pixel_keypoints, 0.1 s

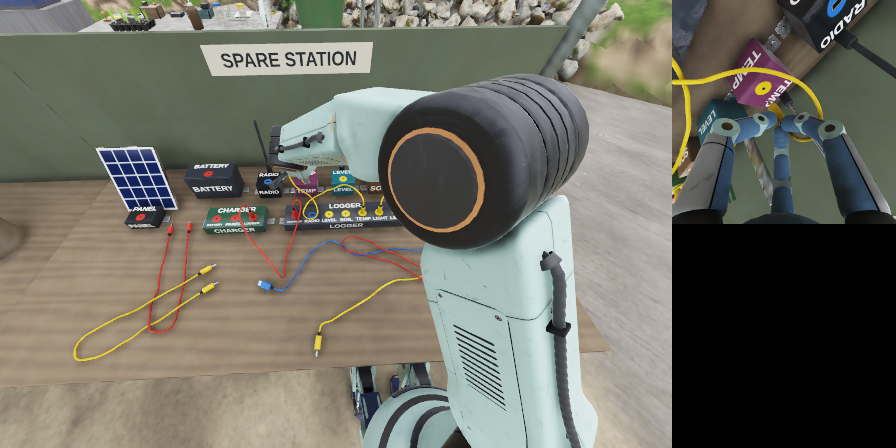R -99 -179 686, -2 -14 99, -26 -96 -14, 6, tips 0 -18 147, 7 1 142, -8 0 143. Base. Head -3 54. Camera 581, 0 -58 -81

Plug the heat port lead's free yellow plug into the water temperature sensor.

R461404503468416501467408503t500500500i492499496m510499495 B500500500 E500499
